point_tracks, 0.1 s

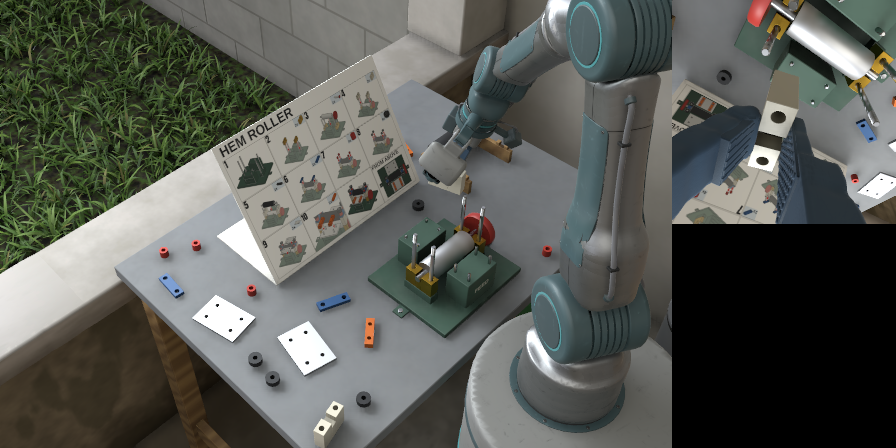R 201 -94 1422, -24 57 79, -49 63 -60, 19. Base. Camera 1189, -3 -70 -72
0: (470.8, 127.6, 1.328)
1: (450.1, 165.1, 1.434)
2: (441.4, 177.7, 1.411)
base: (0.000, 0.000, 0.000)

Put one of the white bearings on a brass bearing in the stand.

0: (492.8, 132.6, 1.316)
1: (472.0, 171.4, 1.420)
2: (465.5, 177.0, 1.410)
